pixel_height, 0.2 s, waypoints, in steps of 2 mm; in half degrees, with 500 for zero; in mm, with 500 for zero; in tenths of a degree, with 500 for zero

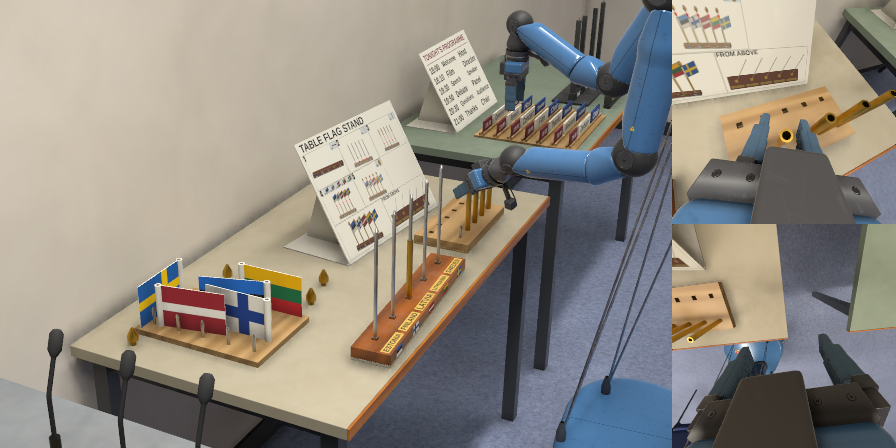R 506 832 2764, 0 100 0, 40 0 92, 94. L 333 973 2431, -43 61 66, 84 0 54, 40. Base. Camera 1865, 0 40 92, 100 1 0

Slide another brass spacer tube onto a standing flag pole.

R513100517 L464197435500500500500 B500500500
